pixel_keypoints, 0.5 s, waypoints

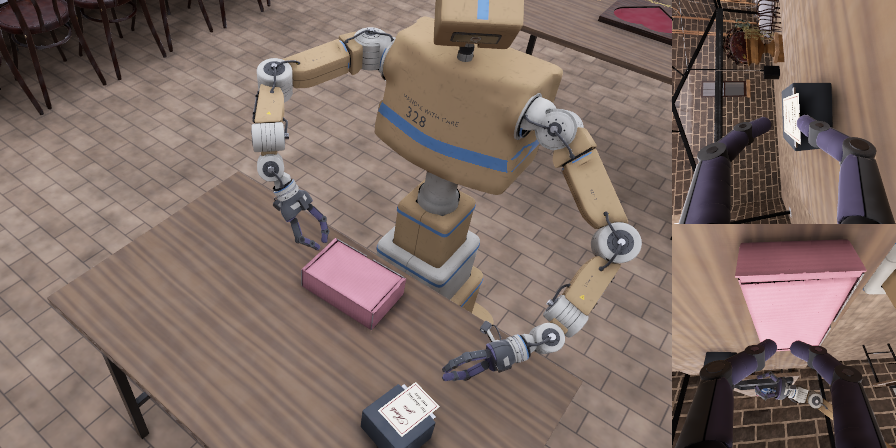R -43 45 1551, 50 80 34, 63 -60 49, 13, tips 0 -15 146, 0 14 147. L 253 332 1340, -95 31 -7, 13 60 79, 25, tips 0 21 146, 0 -21 146. Base. Camera 1282, 3 -71 -71

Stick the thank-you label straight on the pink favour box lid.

R458468500478532499488517501t500500500i500500500 L644723497594753494593744500t500495499i500504499 B500500500
